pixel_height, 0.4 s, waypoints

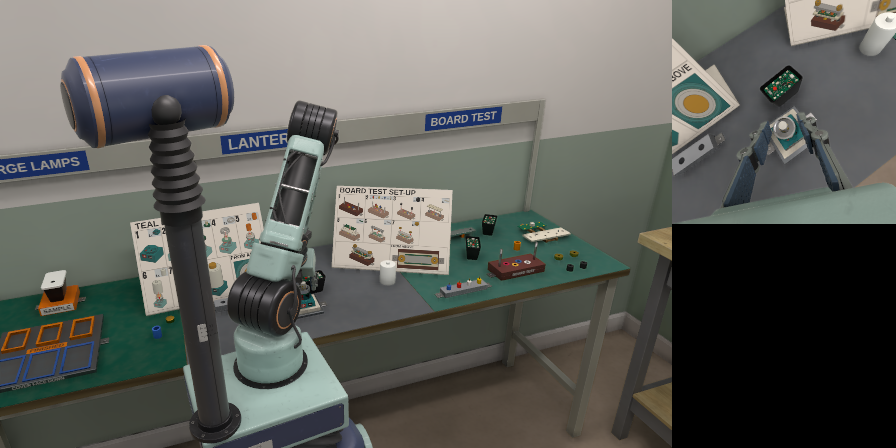R -116 816 1327, 4 81 58, 100 0 -7, 47. Base. Camera 907, -1 42 91, 100 2 0

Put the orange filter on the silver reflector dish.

R301271132 B500500500
